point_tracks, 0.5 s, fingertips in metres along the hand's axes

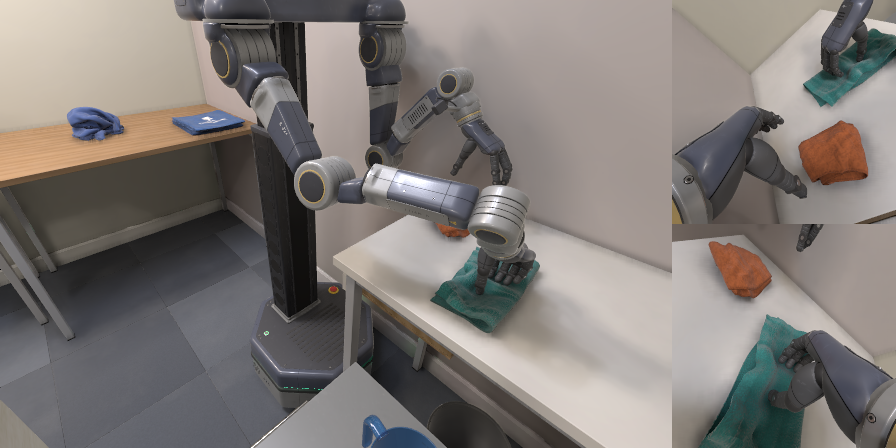R 305 111 638, 2 83 55, 73 -39 56, 44, tips 14 12 124, 21 71 126, 4 70 125, -13 69 122, -28 71 109. L 351 -114 802, -1 85 53, -68 -40 62, 96, tips 15 12 123, 21 -105 124, 4 -106 125, -13 -107 122, -28 -104 102. Base. Camera 1313, 1 -84 -54
0: (504.2, 229.2, 0.572)
1: (480.1, 286.5, 0.621)
2: (494.8, 271.0, 0.656)
3 thumb: (0.014, 0.012, 0.124)
4 index: (0.021, 0.071, 0.126)
5 middle: (0.004, 0.070, 0.125)
6 ring: (-0.013, 0.069, 0.122)
7 little: (-0.028, 0.071, 0.109)
10: (487.5, 129.5, 0.738)
11: (453.9, 170.5, 0.838)
12: (497.7, 184.9, 0.766)
13 thumb: (0.015, 0.012, 0.123)
14 index: (0.021, -0.105, 0.124)
15 middle: (0.004, -0.106, 0.125)
16 ring: (-0.013, -0.107, 0.122)
17 little: (-0.028, -0.104, 0.102)
base: (0.000, 0.000, 0.000)

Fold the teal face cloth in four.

0: (503.1, 231.6, 0.574)
1: (480.1, 287.0, 0.626)
2: (492.3, 274.1, 0.656)
3 thumb: (0.015, 0.013, 0.124)
4 index: (0.021, 0.060, 0.125)
5 middle: (0.004, 0.061, 0.125)
6 ring: (-0.013, 0.058, 0.122)
7 little: (-0.028, 0.061, 0.109)
10: (487.7, 129.6, 0.737)
11: (454.0, 170.7, 0.837)
12: (497.9, 185.1, 0.765)
14 index: (0.021, -0.106, 0.124)
